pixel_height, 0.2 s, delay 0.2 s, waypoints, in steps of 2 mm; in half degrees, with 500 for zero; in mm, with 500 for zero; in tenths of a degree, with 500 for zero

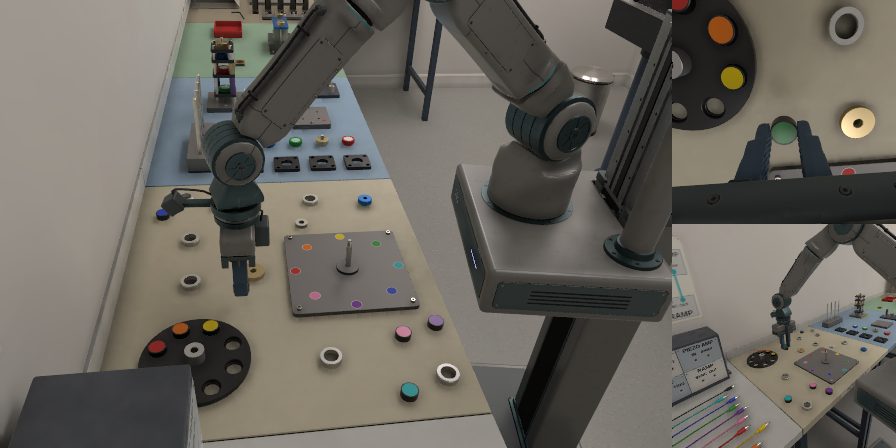R -119 580 650, 0 100 0, -14 0 99, 24. Base. Camera 1490, 3 58 81, 100 -5 0

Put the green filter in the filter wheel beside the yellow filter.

R232317451500500499476 B500500500
